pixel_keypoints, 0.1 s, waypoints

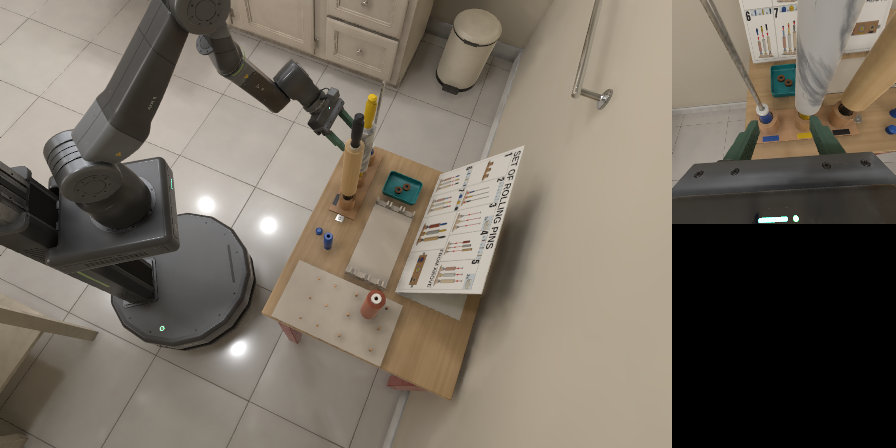R 35 -250 1122, 65 55 52, -42 83 -36, 66. Base. Camera 1092, 4 -38 -92

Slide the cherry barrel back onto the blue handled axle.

R461360450498385454485422453 B500500500
